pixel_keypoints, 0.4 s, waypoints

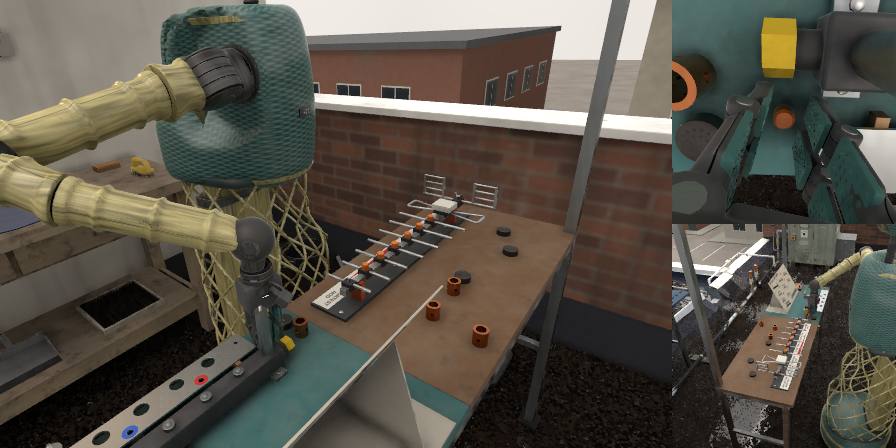R -147 237 873, 5 90 44, -81 29 -51, 28. Base. Camera 616, -5 -90 -44

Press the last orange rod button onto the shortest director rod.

R424598505437664498425671510 B500500500
